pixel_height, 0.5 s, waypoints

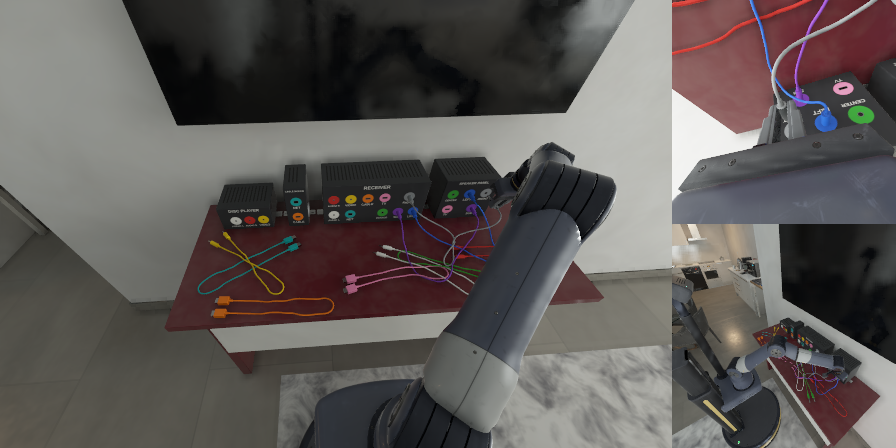R 497 560 631, -2 93 38, -100 0 -6, 13. Base. Head -6 46. Camera 676, 0 72 70, 100 0 0

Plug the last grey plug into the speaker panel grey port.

R494202117500500500488 B500500500
